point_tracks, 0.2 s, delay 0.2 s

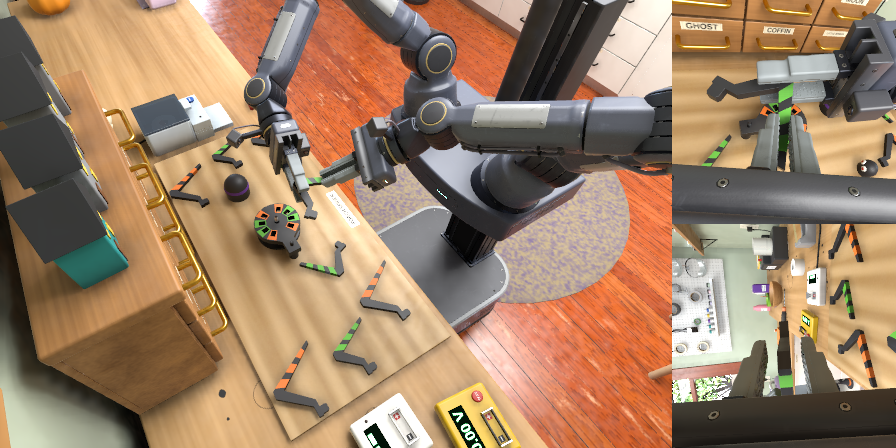R -65 -62 783, 35 88 -33, -18 41 89, 30. L -14 -87 791, -84 35 42, -18 -91 38, 9. Base. Camera 821, 0 -58 -82
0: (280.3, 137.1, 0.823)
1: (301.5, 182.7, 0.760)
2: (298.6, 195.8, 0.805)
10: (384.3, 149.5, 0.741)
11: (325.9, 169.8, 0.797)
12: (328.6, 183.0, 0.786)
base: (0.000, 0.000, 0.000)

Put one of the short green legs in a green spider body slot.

0: (280.5, 137.3, 0.823)
1: (300.8, 187.0, 0.774)
2: (299.7, 192.2, 0.792)
10: (384.2, 149.4, 0.741)
11: (326.3, 171.6, 0.795)
12: (328.2, 181.0, 0.787)
